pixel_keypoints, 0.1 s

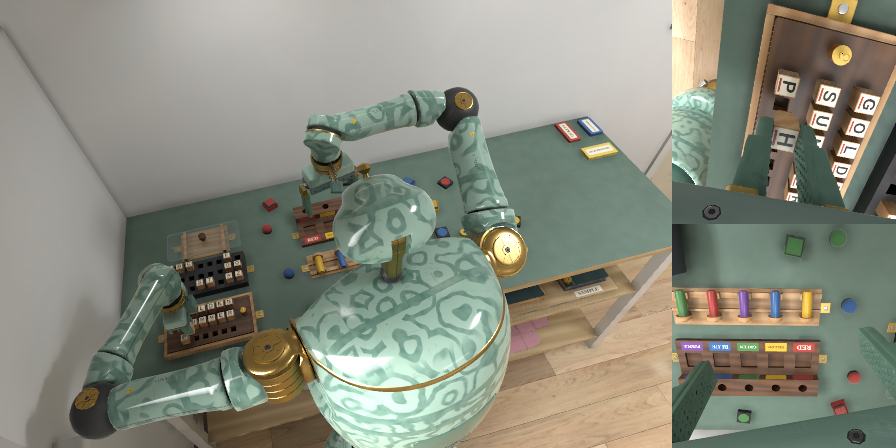R -11 -54 1106, 6 63 77, -88 40 -25, 110. L -378 260 1173, 5 63 78, -23 -75 62, 18. Base. Camera 1140, -6 -63 -77

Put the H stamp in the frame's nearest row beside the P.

R491411500518450500470481500 L340622511354648508355664512 B500500500
